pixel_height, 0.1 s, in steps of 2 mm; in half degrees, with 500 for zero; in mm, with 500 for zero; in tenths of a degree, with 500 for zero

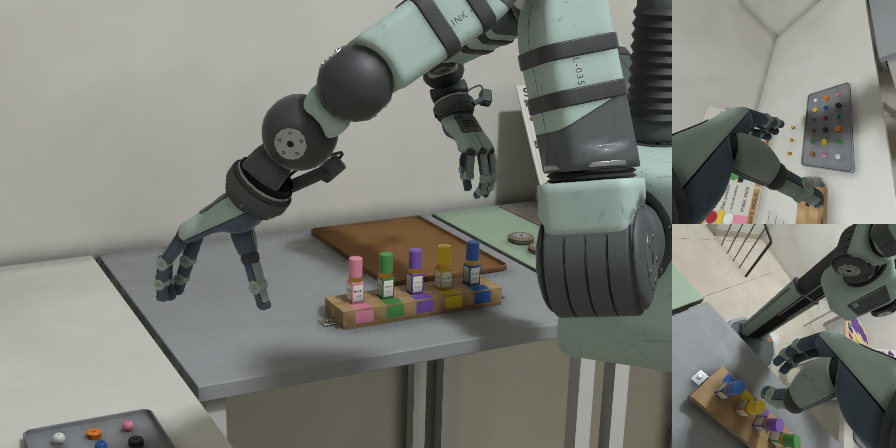R 222 453 1714, 0 100 1, 41 1 -91, 27, tips 12 19 104, 20 58 105, 5 58 105, -9 34 55. L -117 391 1059, 0 100 0, 92 0 -38, 81, tips 13 10 103, 18 -89 104, 3 -89 105, -11 -90 102. Base. Camera 1444, 0 29 96, 100 0 0

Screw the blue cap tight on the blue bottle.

R474181500500500500499t500500500i500500500m500500500r500500500 L217292527
